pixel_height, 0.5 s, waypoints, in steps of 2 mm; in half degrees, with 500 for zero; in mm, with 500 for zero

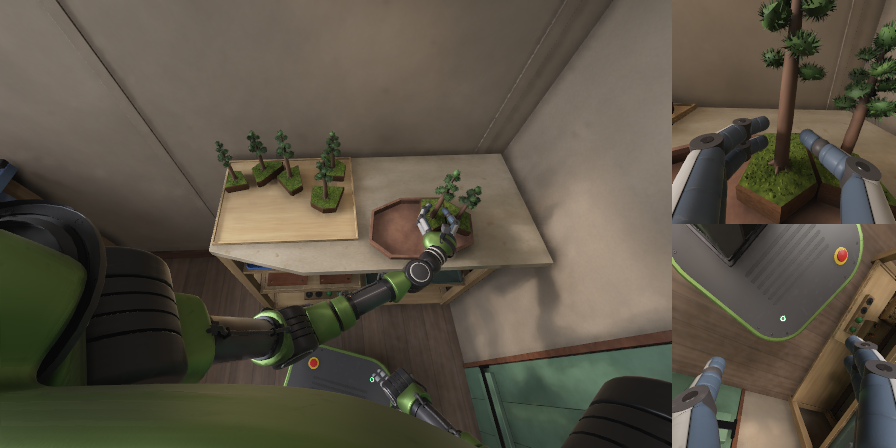R 187 1100 -27, -12 98 16, -57 -21 79, 126, tips 0 -75 146, 12 74 147, -12 74 147. L 303 680 450, 14 6 99, 99 0 -14, 33, tips 0 26 146, 12 -24 147, -12 -24 146. Camera 1626, 0 86 51, 100 0 0

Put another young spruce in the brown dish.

R389392263t500500500i500500500m500500500 L425219472500501500501t500500500i500500500m500500500
